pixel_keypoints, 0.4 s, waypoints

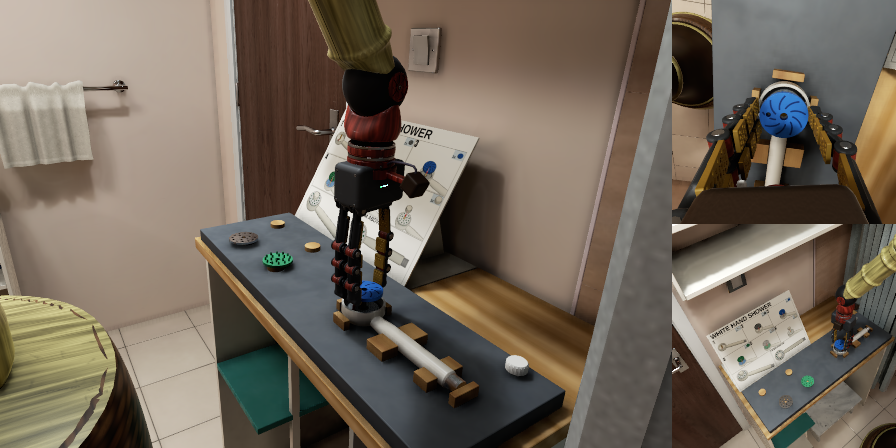R 42 83 702, -2 93 35, 73 -22 64, 55. Camera 422, 2 -93 -36

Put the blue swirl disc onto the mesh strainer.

R530476504510602507543580501
